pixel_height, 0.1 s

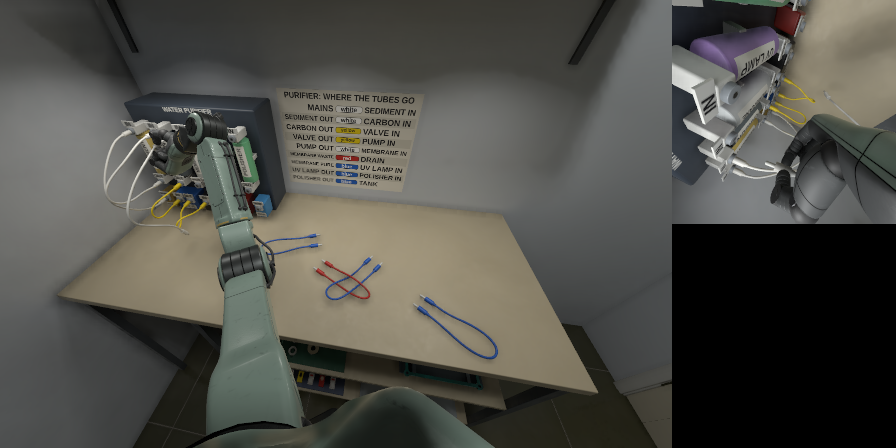R -527 293 647, -92 -17 36, -19 98 0, 0, tips 23 41 128, 25 67 131, 8 55 75, -13 53 67. Base. Head -53 43. Camera 644, 0 68 73, 100 0 0

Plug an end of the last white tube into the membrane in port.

R149137373500500500499t503513493i502488493m500500500r500500500 B500500500
